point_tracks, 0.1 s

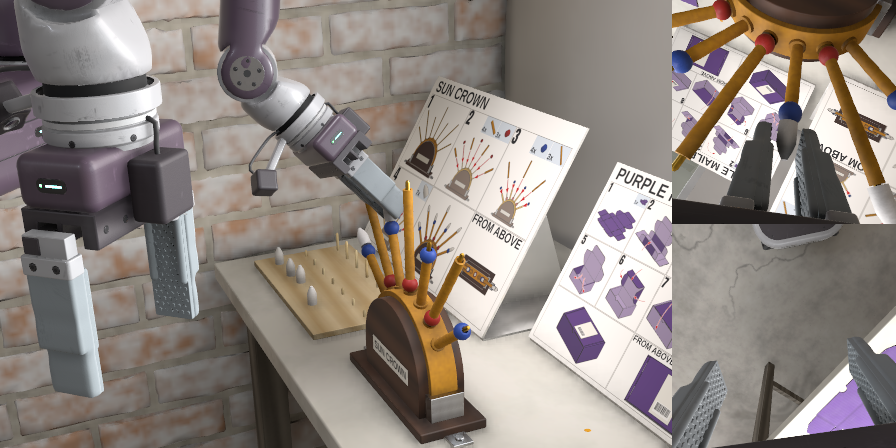R -125 66 557, 5 94 34, 38 -33 86, 94. L 64 -23 1063, 72 65 23, -31 0 95, 21. Base. Camera 1317, -5 -94 -34
0: (102.3, 139.0, 0.517)
1: (69.8, 375.6, 0.508)
2: (178.5, 294.0, 0.607)
10: (314.7, 132.6, 1.035)
11: (383.7, 203.1, 1.083)
12: (396.6, 202.3, 1.044)
base: (0.000, 0.000, 0.000)

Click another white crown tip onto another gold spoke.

0: (102.0, 139.2, 0.517)
1: (69.8, 375.8, 0.508)
2: (178.5, 294.0, 0.607)
10: (309.4, 131.7, 1.034)
11: (378.8, 202.2, 1.081)
12: (391.5, 201.4, 1.042)
